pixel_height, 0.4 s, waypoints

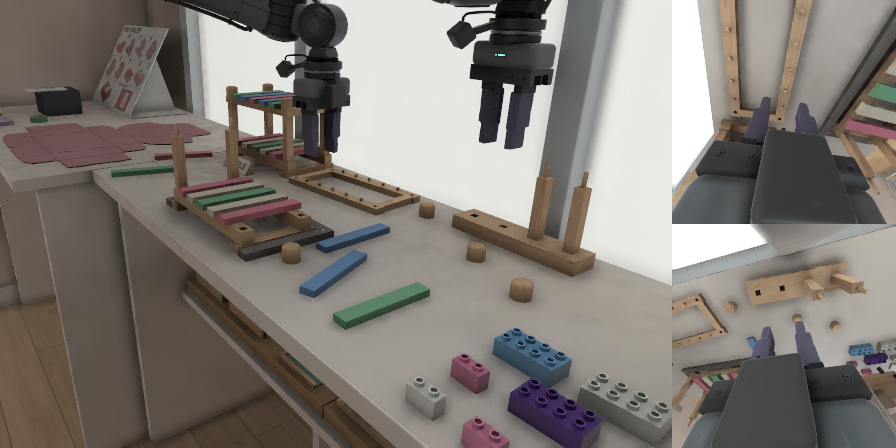R 230 147 719, 0 100 0, 59 0 -81, 32. L -23 222 953, 0 100 0, -74 0 -67, 38. Base. Camera 308, 1 36 93, 100 -2 0

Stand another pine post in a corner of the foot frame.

R549147152500501500500 L320148082500500500500 B500500500
